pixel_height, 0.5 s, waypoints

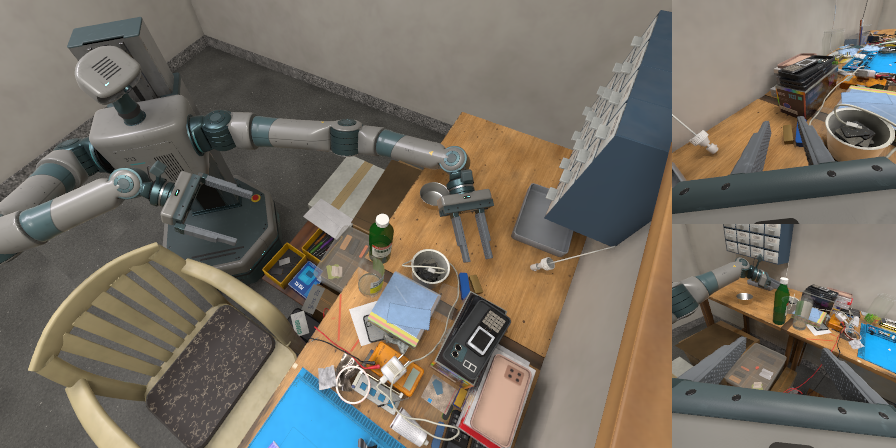R -294 700 450, 90 42 -14, -15 0 -99, 128. L 303 809 372, 13 36 -92, -99 0 -14, 46. Camera 884, -6 86 51, 100 7 0

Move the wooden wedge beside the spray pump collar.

R239216184 L477260057500497500491
